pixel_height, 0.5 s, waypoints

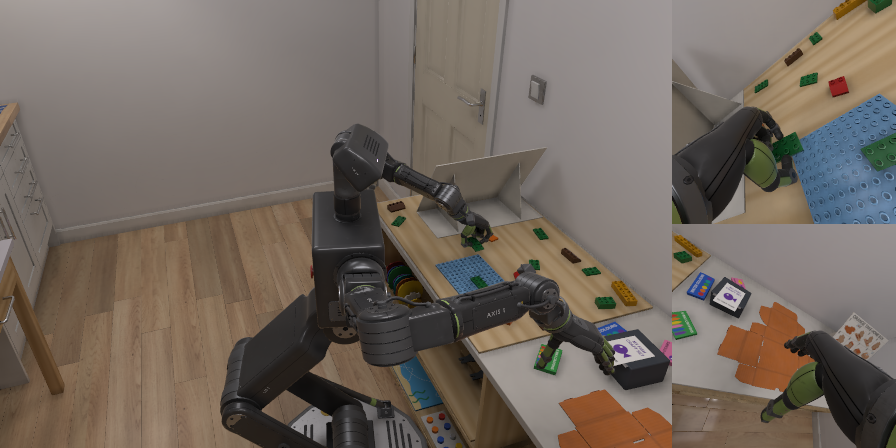R 431 850 819, 0 100 0, 100 0 3, 96, tips 15 -12 123, 21 106 124, 4 106 125, -13 107 122, -28 104 102. L 407 1052 1539, 0 100 -1, -94 0 -34, 16, tips 17 -25 107, 17 -67 108, 6 -45 63, -10 -43 56, -22 -42 51. Base. Camera 1118, -2 52 85, 100 5 0

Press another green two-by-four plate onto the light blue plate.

R570361268 L462260033499503501485t500495498i500506497m500500500r500499500l500500500 B500500500
